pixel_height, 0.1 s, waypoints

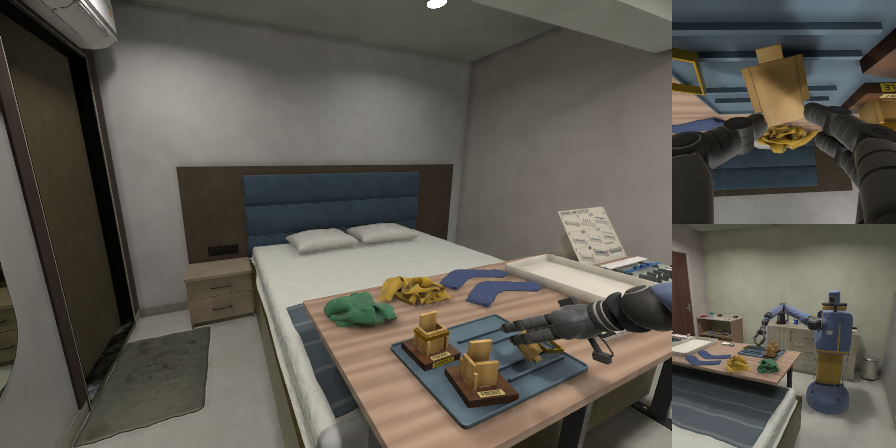R 484 430 628, -33 65 69, -93 -8 -36, 41, tips 0 -27 175, 15 28 180, -15 44 178. Base. Head -32 13. Camera 524, 0 22 98, 100 1 0

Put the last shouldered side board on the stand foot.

R522330095500513517486t500511496i500482494m500500500 B500500500 E497501
